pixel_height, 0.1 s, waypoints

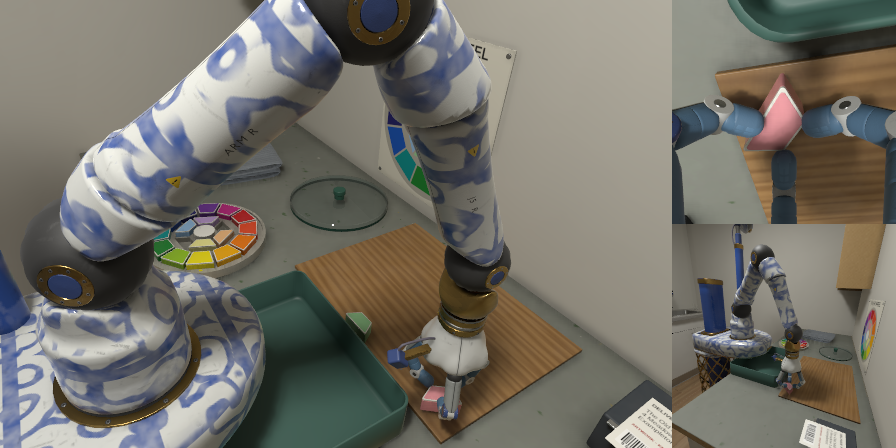R 174 576 413, 0 100 0, 12 0 99, 29, tips 0 -23 132, 19 11 133, -19 11 132. Base. Camera 614, 2 56 83, 100 -3 0

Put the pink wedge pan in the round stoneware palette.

R442387049500499500485t500504498i494497497m505496497 B500500500
